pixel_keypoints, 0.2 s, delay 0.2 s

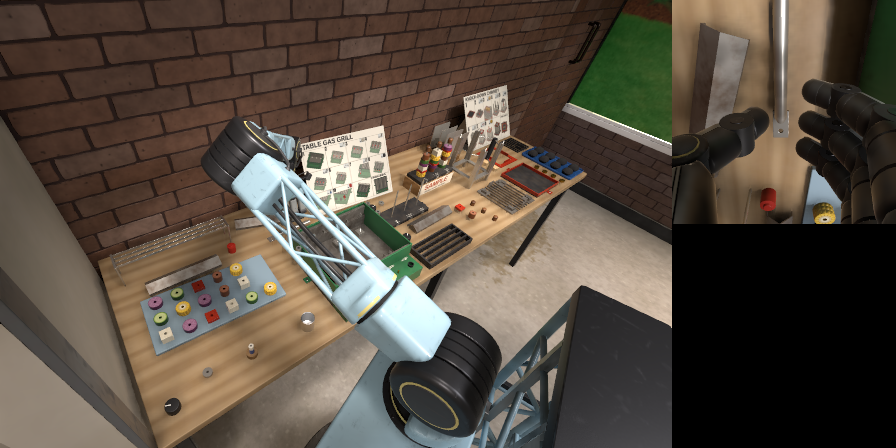R -181 -38 1263, -8 73 68, 56 59 -58, 26, tips 0 -26 175, 30 24 178, 0 24 178, -30 24 178. Base. Camera 947, 9 -73 -68

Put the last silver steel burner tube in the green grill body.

R450447503447479506455492501t500500499i500500500m500499500r500499500
